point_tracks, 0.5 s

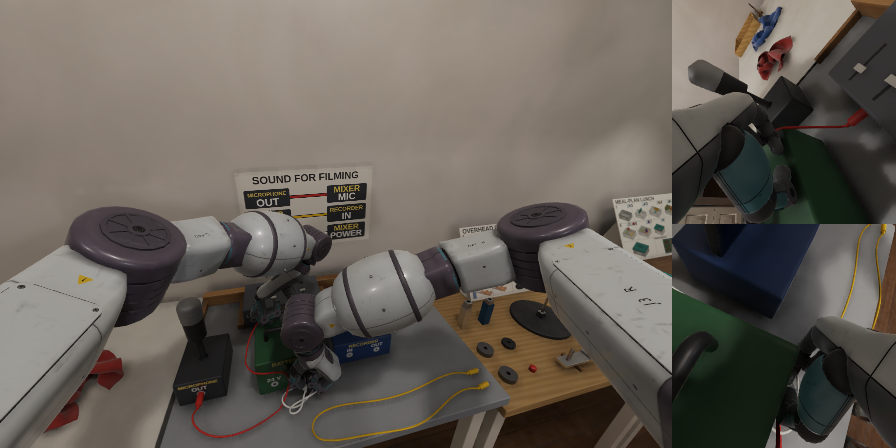R -80 408 653, -50 80 33, 85 39 34, 0, tips 21 46 133, 27 69 137, 9 55 79. L -163 283 729, 8 99 7, 96 -10 25, 6, tips 24 -40 131, 27 -79 132, 9 -55 83. Base. Head -14 24. Camera 665, 0 -91 -41
0: (326.3, 355.9, 0.614)
1: (299.2, 385.6, 0.650)
2: (306.4, 387.1, 0.656)
3: (0.021, 0.046, 0.133)
4: (0.027, 0.069, 0.137)
5: (0.009, 0.055, 0.079)
10: (272.3, 282.2, 0.721)
11: (281.4, 323.4, 0.733)
12: (271.8, 325.2, 0.726)
13: (0.024, -0.040, 0.131)
14: (0.027, -0.079, 0.132)
15: (0.009, -0.055, 0.083)
base: (0.000, 0.000, 0.000)
head: (-0.237, 0.423)

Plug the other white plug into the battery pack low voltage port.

0: (325.4, 353.1, 0.622)
1: (298.7, 382.7, 0.658)
2: (305.9, 384.2, 0.665)
3: (0.027, 0.066, 0.122)
4: (0.032, 0.047, 0.123)
5: (0.009, 0.055, 0.080)
10: (273.0, 285.1, 0.729)
11: (282.4, 326.0, 0.739)
12: (272.7, 327.9, 0.733)
13: (0.024, -0.039, 0.132)
14: (0.027, -0.077, 0.134)
